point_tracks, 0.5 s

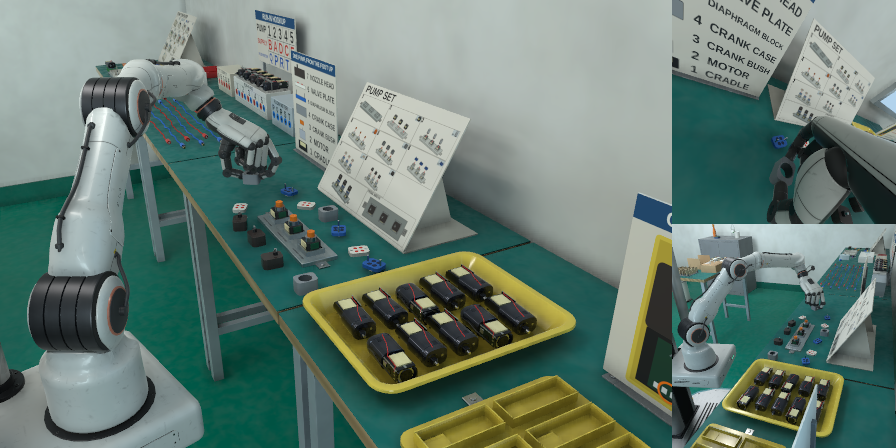R -216 -111 1544, 2 91 42, 99 3 -12, 19, tips 24 39 154, 24 97 156, 10 62 90, -14 59 80, -31 59 73. Base. Camera 585, -2 -91 -42
0: (245.9, 133.6, 1.494)
1: (242.4, 179.2, 1.547)
2: (257.4, 179.5, 1.542)
3: (0.024, 0.039, 0.154)
4: (0.024, 0.097, 0.156)
5: (0.010, 0.062, 0.090)
6: (-0.014, 0.059, 0.080)
7: (-0.031, 0.059, 0.073)
base: (0.000, 0.000, 0.000)

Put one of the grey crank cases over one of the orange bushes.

0: (253.7, 131.8, 1.435)
1: (253.1, 179.1, 1.489)
2: (261.4, 180.4, 1.478)
3: (0.025, 0.048, 0.151)
4: (0.026, 0.087, 0.152)
5: (0.009, 0.063, 0.089)
6: (-0.015, 0.061, 0.080)
7: (-0.030, 0.059, 0.073)
